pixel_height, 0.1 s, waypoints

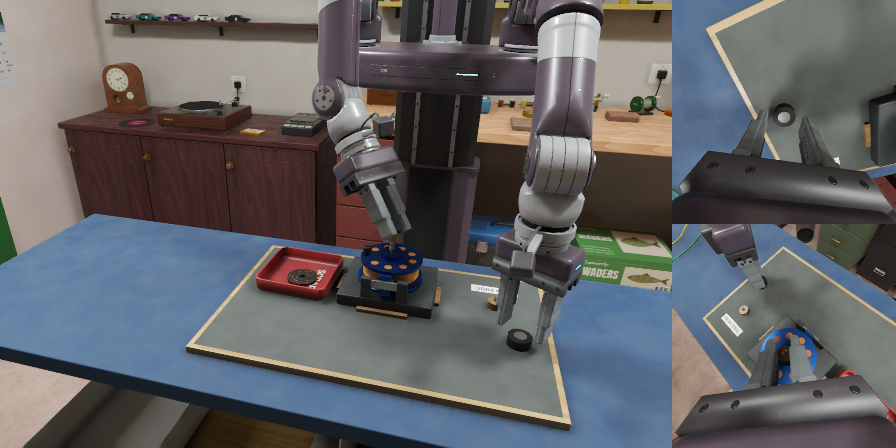R 92 314 665, 40 77 -49, -78 1 -62, 20. L 258 394 536, 0 100 0, -70 -1 72, 45. Base. Camera 441, 0 42 91, 100 -1 0

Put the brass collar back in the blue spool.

R393229123500500500496 L521325042499500500500 B500500500
